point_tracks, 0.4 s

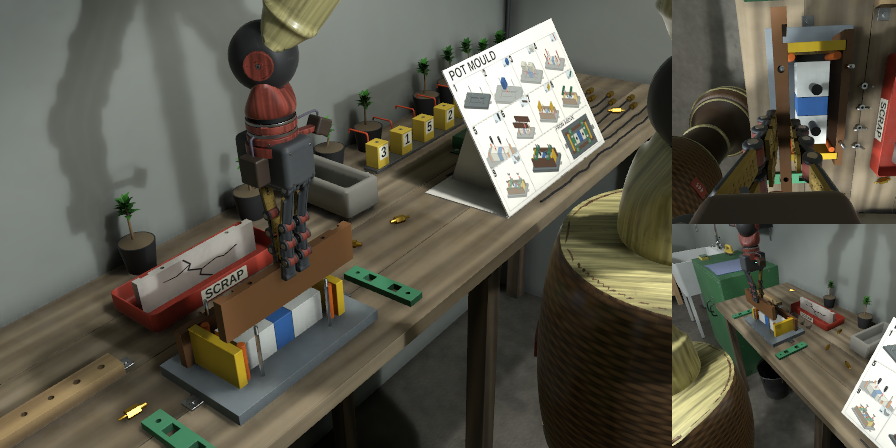R -66 46 995, 7 87 49, -75 -28 60, 14. Camera 693, -7 -87 -49
0: (276.8, 176.7, 0.937)
1: (295.3, 261.1, 0.985)
2: (277.2, 253.3, 1.005)

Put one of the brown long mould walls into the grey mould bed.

0: (278.4, 187.0, 0.945)
1: (292.9, 268.6, 0.997)
2: (282.2, 263.9, 1.010)
